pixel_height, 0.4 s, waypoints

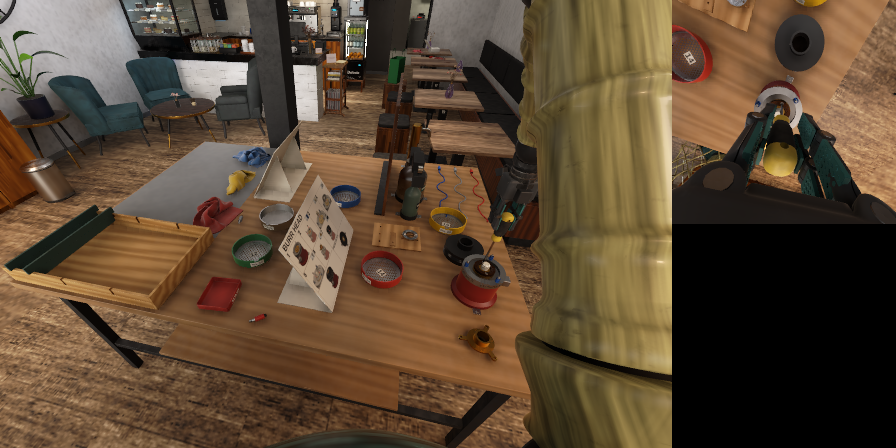R 491 523 642, 1 100 -1, 100 -1 -8, 31. Base. Head -16 40. Camera 818, 0 64 77, 100 0 0

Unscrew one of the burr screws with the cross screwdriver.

R500221292501444501469 B500500500 E500500
